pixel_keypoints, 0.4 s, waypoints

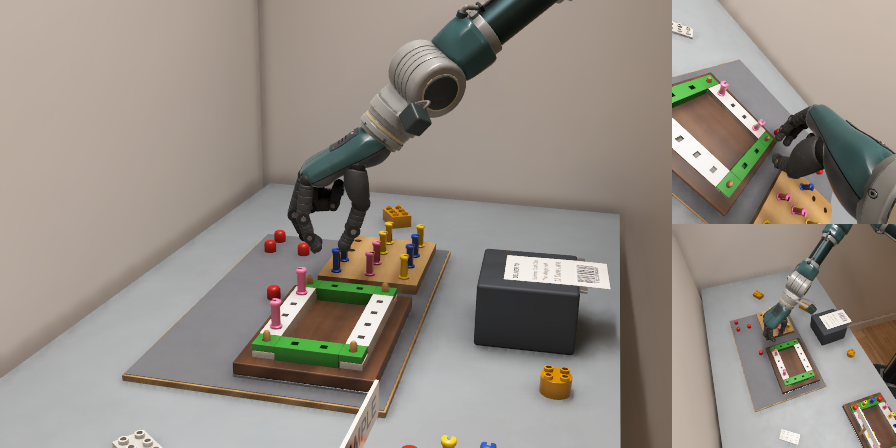R -7 19 1022, -3 94 33, -100 -3 0, 18, tips 15 30 124, 24 63 125, 6 64 125, -10 40 66, -22 39 59. Base. Camera 443, 0 -95 -33

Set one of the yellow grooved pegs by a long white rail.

R509369521522516511490507529i500500500m500500500r500500500l500500500 B500500500
